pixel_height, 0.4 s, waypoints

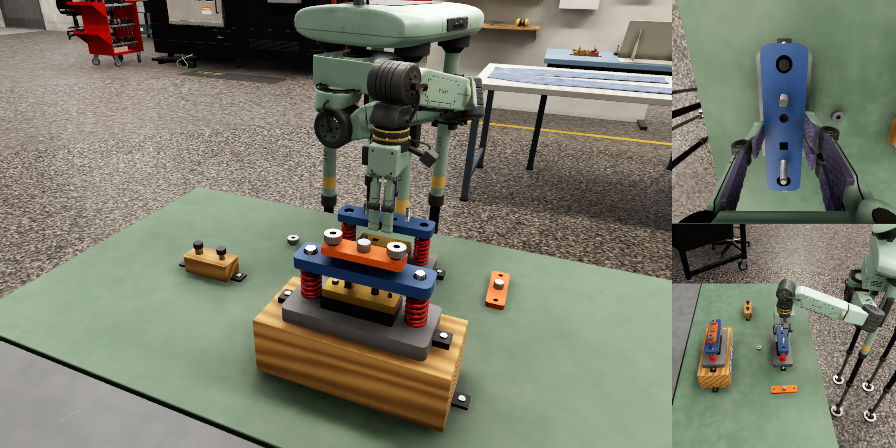R 97 399 811, 0 100 0, -40 0 -92, 45. Base. Camera 505, 0 46 89, 100 -1 0

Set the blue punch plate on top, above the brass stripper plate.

R385219097500500500490 B500500500
